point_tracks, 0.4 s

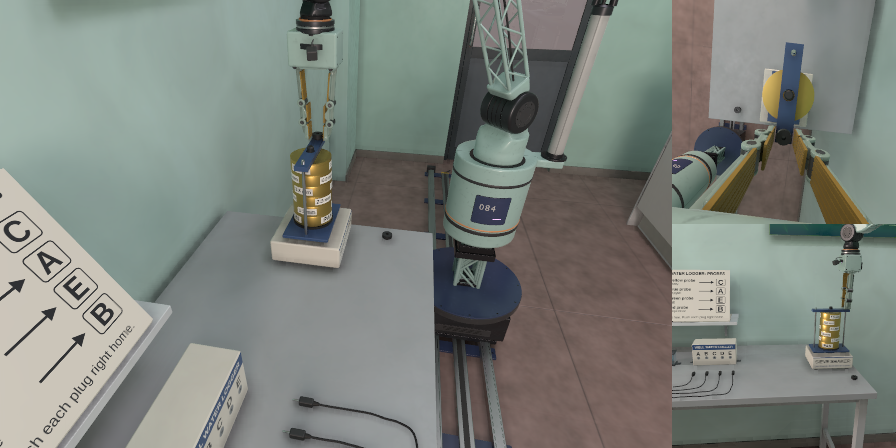R -50 -251 1057, -1 83 55, -98 -12 17, 37. Base. Camera 701, 0 -83 -55
0: (315.5, 81.9, 0.991)
1: (326.8, 129.2, 1.052)
2: (306.1, 127.5, 1.062)
base: (0.000, 0.000, 0.000)

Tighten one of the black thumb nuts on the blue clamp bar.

0: (315.4, 81.9, 0.991)
1: (326.2, 126.8, 1.067)
2: (306.5, 129.9, 1.047)
